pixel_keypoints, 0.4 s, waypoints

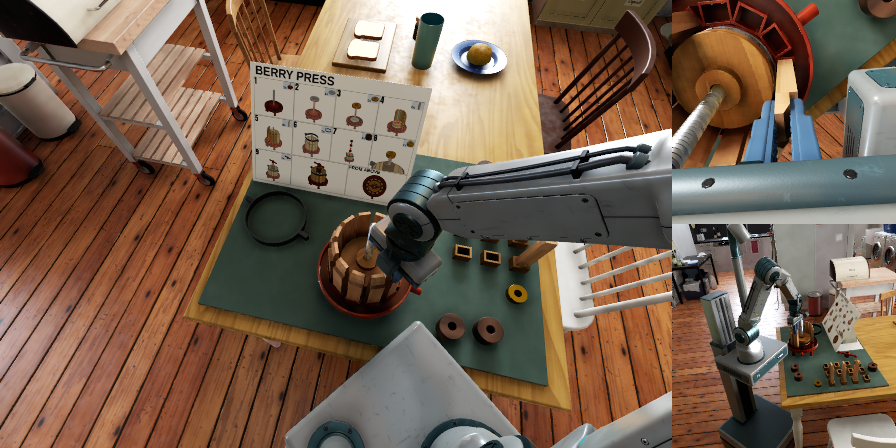R 106 89 596, -1 50 87, 62 69 -39, 10. Base. Head 52 61. Camera 763, 0 -49 -87

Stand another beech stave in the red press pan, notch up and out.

R568530514552567509559578515 B500500500
